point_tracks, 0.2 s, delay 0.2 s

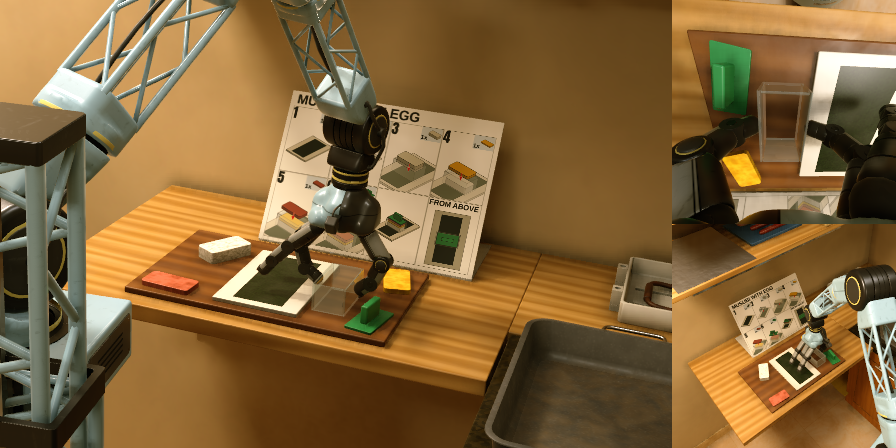R 3 99 1884, -11 92 37, -94 -21 26, 55, tips 0 -42 167, 30 121 159, 0 36 166, -30 121 160. Base. Camera 812, 7 -93 -36
0: (344.4, 215.7, 1.841)
1: (357.6, 286.8, 1.875)
2: (315.6, 276.8, 1.894)
3: (0.000, -0.042, 0.167)
4: (0.030, 0.121, 0.159)
5: (0.000, 0.036, 0.166)
6: (-0.030, 0.121, 0.160)
base: (0.000, 0.000, 0.000)

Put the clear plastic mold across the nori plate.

0: (344.3, 212.1, 1.839)
1: (352.8, 282.3, 1.875)
2: (320.3, 274.5, 1.891)
3: (0.000, -0.035, 0.164)
4: (0.030, 0.109, 0.169)
5: (0.000, 0.027, 0.161)
6: (-0.030, 0.109, 0.169)
